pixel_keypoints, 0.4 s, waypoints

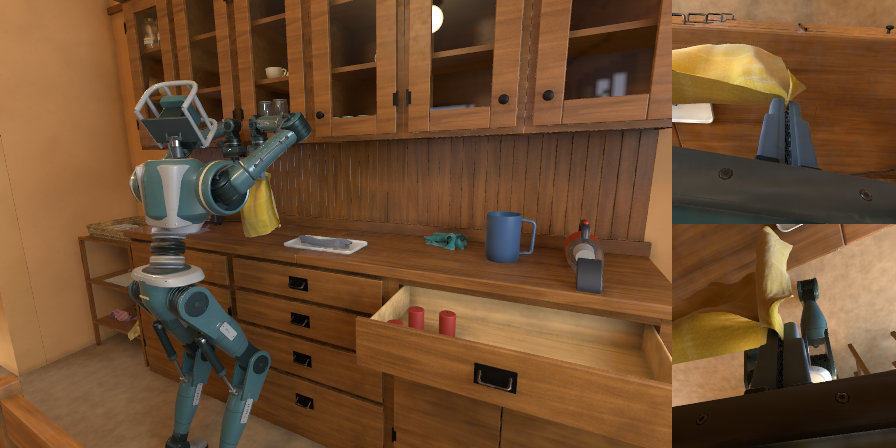R -307 -203 1521, 3 98 19, 78 10 -62, 2. L -445 -223 1636, 3 98 19, -77 -10 63, 2. Base. Camera 599, -3 -98 -20

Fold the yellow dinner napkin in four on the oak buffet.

R423382500425426497426426502 L398383500400424497401424502 B499562529
